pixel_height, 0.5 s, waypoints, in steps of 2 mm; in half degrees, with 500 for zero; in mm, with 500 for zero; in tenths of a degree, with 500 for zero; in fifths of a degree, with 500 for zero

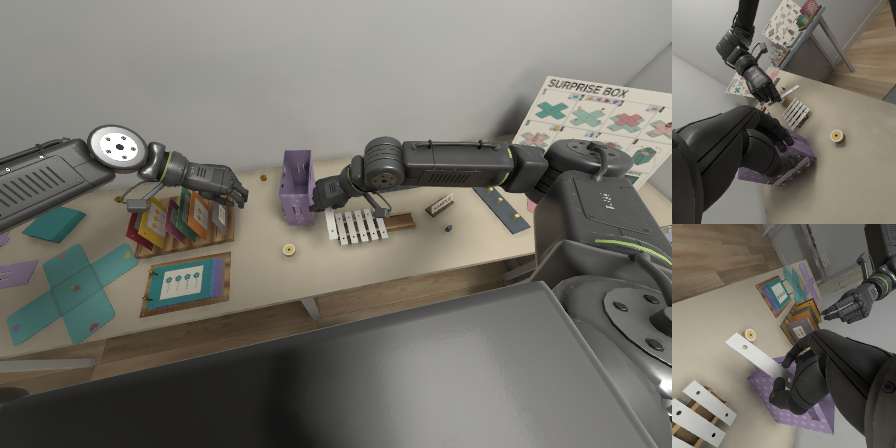R -20 458 307, -6 95 31, -98 0 -19, 8, tips 14 25 91, 16 52 92, 5 37 53, -9 36 47, -18 35 43. L -228 416 293, 12 99 13, -99 12 -4, 11, tips 12 -27 104, 20 -52 105, 5 -51 105, -8 -34 55, -18 -33 50. Base. Head -12 60. Camera 1420, 0 87 50, 100 0 0

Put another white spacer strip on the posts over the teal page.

R315206490505500502492t501509496i501492496m500500500r500499501l500500500 L234202502500500500501t500500500i500500500m500500500r500500500l501500499 B500500500 E500500
